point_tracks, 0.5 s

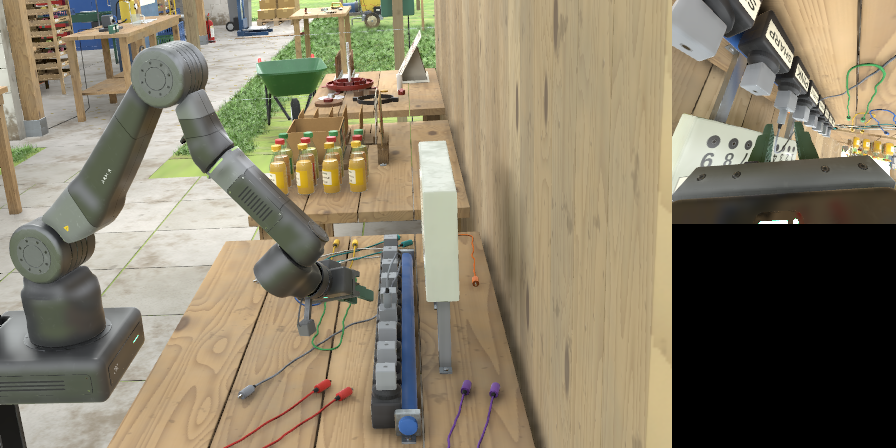R 45 138 1658, 62 26 74, -78 19 59, 28. Base. Camera 794, -7 -95 -31
0: (318.6, 281.9, 1.570)
1: (369.0, 293.8, 1.644)
2: (348.6, 297.2, 1.673)
base: (0.000, 0.000, 0.000)

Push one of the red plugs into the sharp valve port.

0: (305.5, 285.7, 1.546)
1: (351.9, 296.5, 1.632)
2: (335.3, 315.8, 1.637)
